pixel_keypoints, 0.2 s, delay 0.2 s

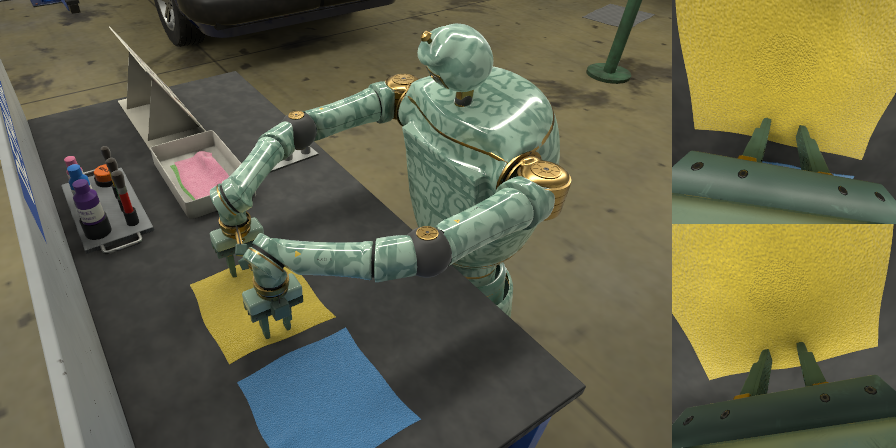R -222 104 1220, -1 76 64, -87 31 -38, 36. L -125 219 1086, 0 76 65, 87 -32 37, 36. Base. Camera 885, 0 -76 -65

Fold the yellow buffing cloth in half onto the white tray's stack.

R400509501415561500396571503 L436597503451647501431661504 B500500500
